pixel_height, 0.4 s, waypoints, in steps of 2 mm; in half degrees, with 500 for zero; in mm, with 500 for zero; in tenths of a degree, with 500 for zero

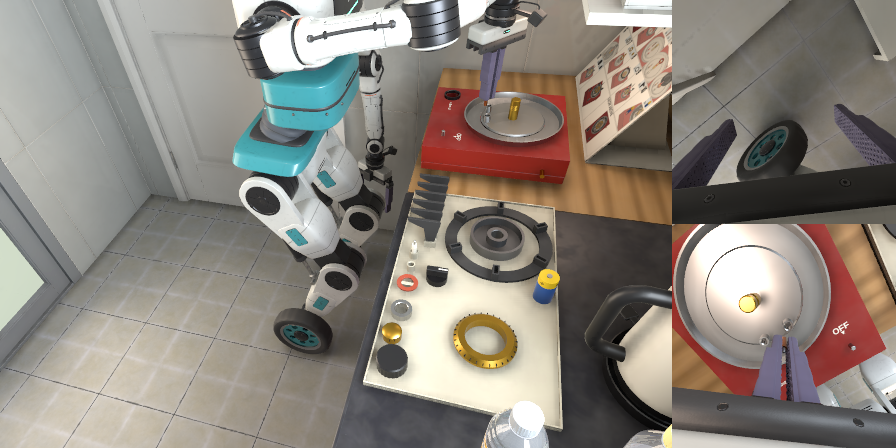R 310 582 1015, -1 100 -1, -85 -1 -52, 7. L 52 1224 1382, -4 100 -5, 70 -1 -72, 128. Base. Camera 1512, -5 69 72, 100 8 0

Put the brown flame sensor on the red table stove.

R490090460501500498493 L373200144 B500500500
